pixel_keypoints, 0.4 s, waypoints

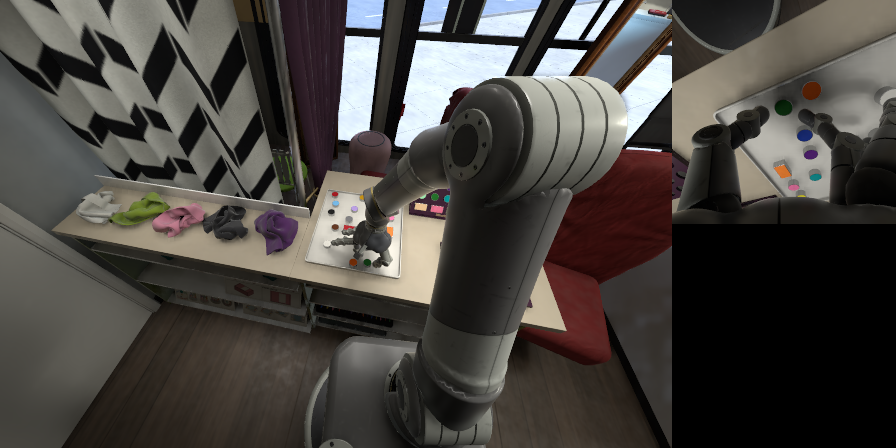R 110 115 826, -1 62 79, -79 -49 37, 39, tips 0 -32 176, 30 124 157, 0 30 178, -30 123 159. Base. Camera 771, 0 -62 -78

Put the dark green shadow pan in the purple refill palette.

R535525526t500500500i500499501m500500500r500502498 B500500500
